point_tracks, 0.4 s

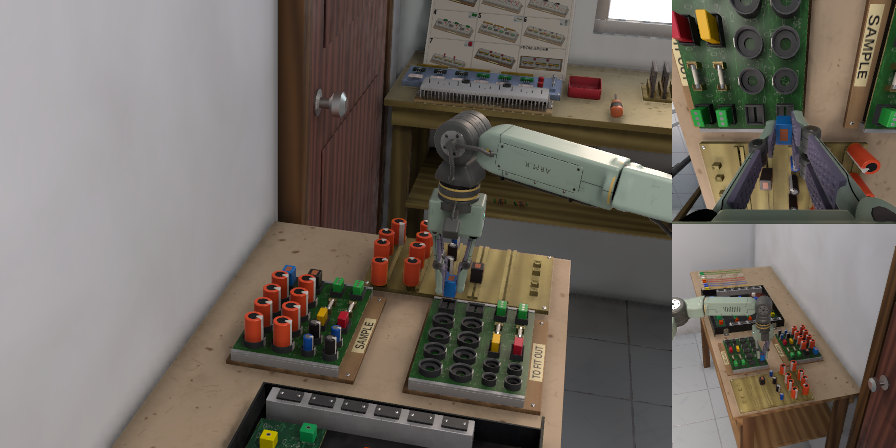R 186 90 1540, -2 90 44, -97 -13 21, 18. Base. Camera 809, 3 -90 -43
0: (456.0, 211.6, 1.487)
1: (461.8, 280.2, 1.536)
2: (438.6, 277.0, 1.544)
base: (0.000, 0.000, 0.000)

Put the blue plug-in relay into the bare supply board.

0: (454.5, 215.5, 1.484)
1: (454.8, 283.6, 1.534)
2: (442.3, 281.9, 1.538)
